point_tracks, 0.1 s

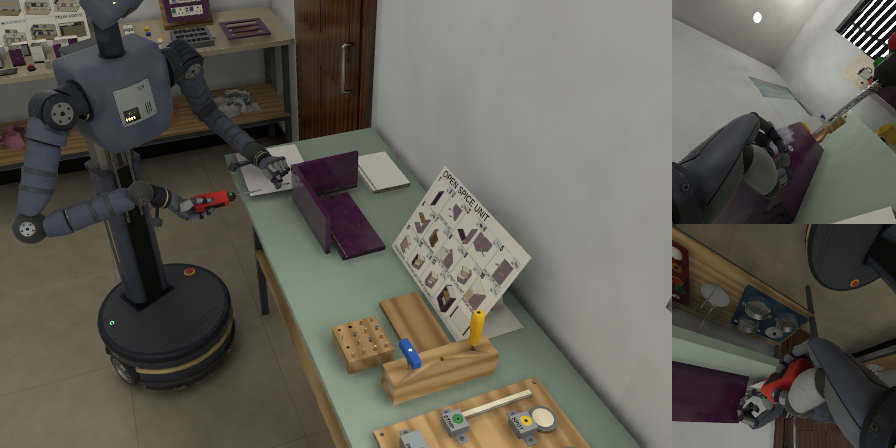R -397 -60 1915, 94 -21 28, -12 57 81, 27, tips 15 26 124, 23 62 124, 1 74 126, -12 72 121, -27 66 109. L -177 -121 1985, 51 83 -25, -20 39 90, 0, tips 17 -37 106, 19 -54 108, 7 -44 67, -10 -41 60, -22 -40 54. Base. Camera 2086, 1 -78 -63
0: (170.1, 211.8, 1.882)
1: (208.4, 199.4, 1.896)
2: (209.2, 208.3, 1.935)
3: (0.015, 0.026, 0.124)
4: (0.023, 0.062, 0.124)
5: (0.001, 0.074, 0.126)
6: (-0.012, 0.072, 0.121)
7: (-0.027, 0.066, 0.109)
10: (263.1, 156.3, 2.014)
11: (280.3, 187.1, 1.994)
12: (281.1, 184.4, 1.976)
13: (0.017, -0.037, 0.106)
14: (0.019, -0.054, 0.108)
15: (0.007, -0.044, 0.067)
16: (-0.010, -0.041, 0.060)
17: (-0.022, -0.040, 0.054)
base: (0.000, 0.000, 0.000)

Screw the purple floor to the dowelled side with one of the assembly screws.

0: (170.1, 211.7, 1.881)
1: (208.5, 200.5, 1.902)
2: (209.0, 206.7, 1.928)
3: (0.019, 0.071, 0.101)
4: (0.020, 0.045, 0.117)
5: (0.005, 0.049, 0.115)
6: (-0.011, 0.062, 0.118)
7: (-0.028, 0.065, 0.109)
10: (263.8, 155.6, 2.016)
11: (281.0, 186.4, 1.995)
12: (281.8, 183.6, 1.977)
13: (0.018, -0.039, 0.106)
14: (0.019, -0.053, 0.107)
15: (0.006, -0.044, 0.066)
16: (-0.010, -0.042, 0.060)
17: (-0.021, -0.040, 0.054)
